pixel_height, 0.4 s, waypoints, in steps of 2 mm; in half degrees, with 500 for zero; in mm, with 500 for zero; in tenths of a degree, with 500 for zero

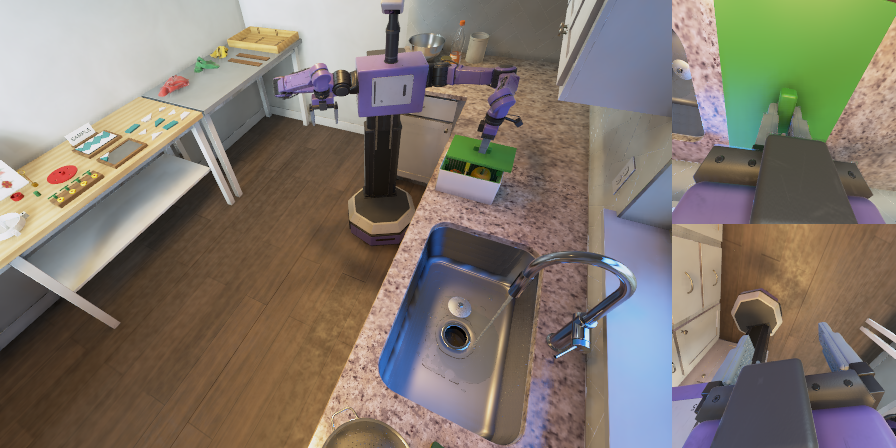R -108 786 1279, 0 100 0, -100 0 -3, 94. L 556 835 1075, -3 100 -2, 45 3 89, 19. Base. Camera 1945, -6 76 64, 100 7 0

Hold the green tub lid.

R324120580 L475158535499500501481 B500500500
